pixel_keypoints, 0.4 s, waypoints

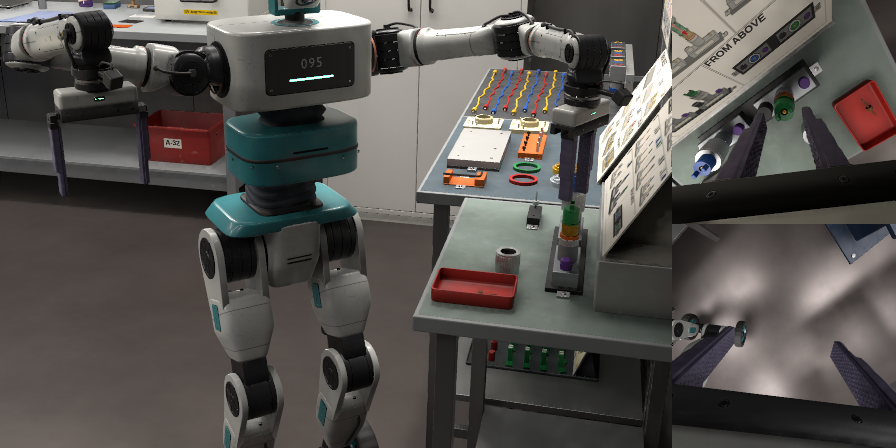R -397 -72 1612, 1 93 37, -89 17 -42, 128. L 444 -63 1751, 0 93 37, -69 27 -67, 48. Base. Camera 771, -1 -93 -37

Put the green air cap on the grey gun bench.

R263335500 L739391509724489509742474509 B500500500
